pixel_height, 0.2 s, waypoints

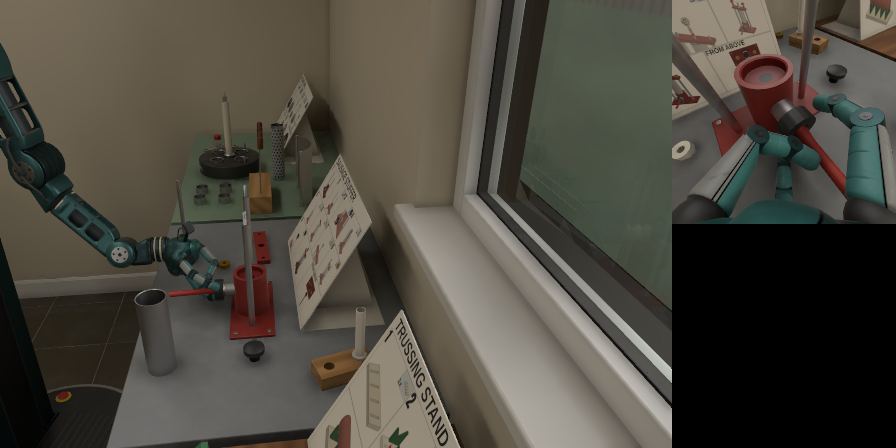R -258 694 1073, 84 40 -38, -54 50 -68, 65, tips 0 29 107, 40 23 153, -40 23 152. Base. Camera 766, 0 45 89, 100 -1 0

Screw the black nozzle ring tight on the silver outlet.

R221282072500500500501t500500500i500500500m500500500 B500500500
